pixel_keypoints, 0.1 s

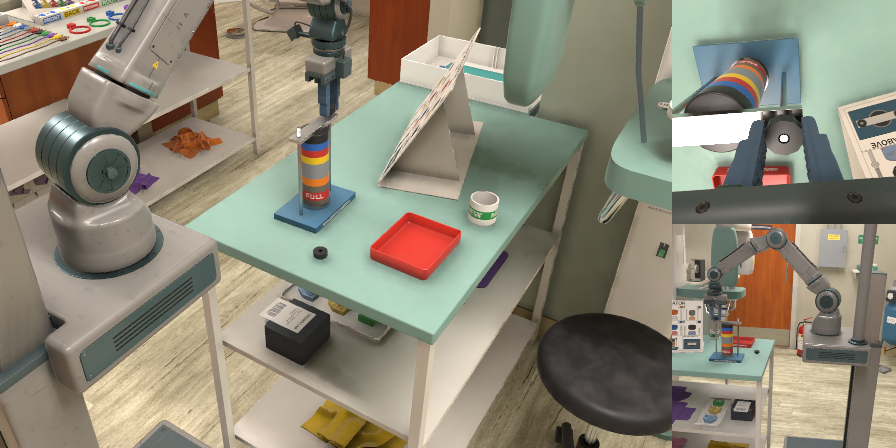R -14 -247 1402, 0 82 57, 50 -49 71, 27. Base. Camera 820, 0 -82 -57

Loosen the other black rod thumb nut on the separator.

R492243500492330501493319499 B500500500
